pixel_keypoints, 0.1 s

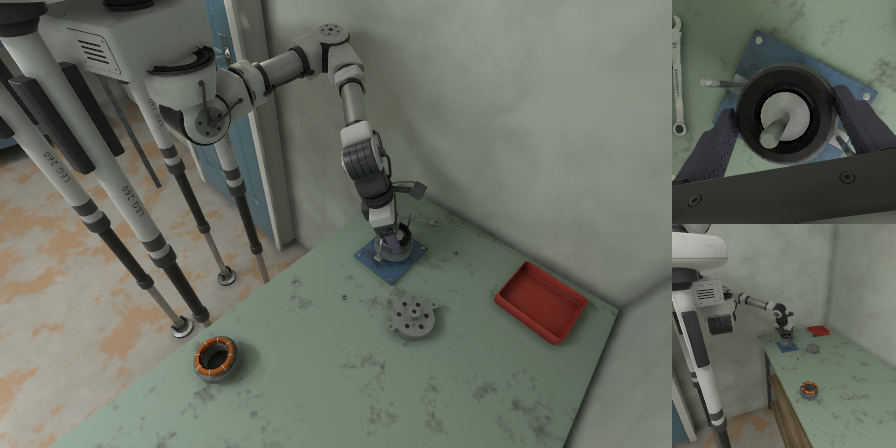R 141 23 725, 41 64 65, -9 74 -67, 79. Base. Camera 624, 1 -68 -74

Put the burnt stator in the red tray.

R542458495558491491559535500 B500500500
